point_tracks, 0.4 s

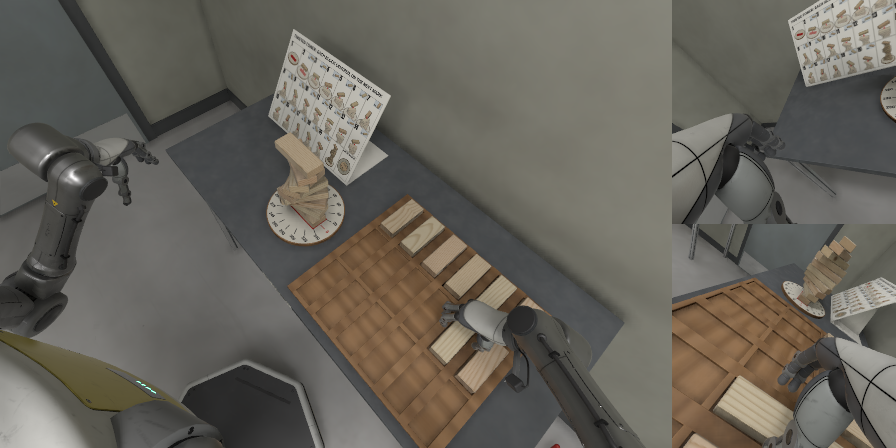R 288 252 785, -1 52 85, -67 -64 38, 62, tips 12 12 134, 26 90 135, 7 90 135, -11 44 71. L -461 -105 804, -1 52 85, -11 85 -52, 104, tips 9 10 133, 25 -112 135, 6 -113 135, -11 -113 131. Base. Camera 1587, 1 -52 -86
0: (479.4, 317.6, 0.683)
1: (474.8, 346.3, 0.770)
2: (446.0, 319.0, 0.801)
3: (0.012, 0.012, 0.134)
4: (0.026, 0.090, 0.135)
5: (0.007, 0.090, 0.135)
6: (-0.011, 0.044, 0.071)
10: (111.4, 141.5, 0.702)
11: (128.3, 199.7, 0.772)
12: (149.9, 158.8, 0.837)
13: (0.009, 0.010, 0.133)
14: (0.025, -0.112, 0.135)
15: (0.006, -0.113, 0.135)
16: (-0.011, -0.113, 0.131)
base: (0.000, 0.000, 0.000)

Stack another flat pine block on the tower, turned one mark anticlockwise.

0: (477.4, 318.8, 0.691)
1: (472.9, 347.0, 0.778)
2: (444.6, 320.0, 0.809)
10: (111.3, 141.5, 0.702)
11: (128.2, 199.7, 0.772)
12: (149.9, 158.8, 0.836)
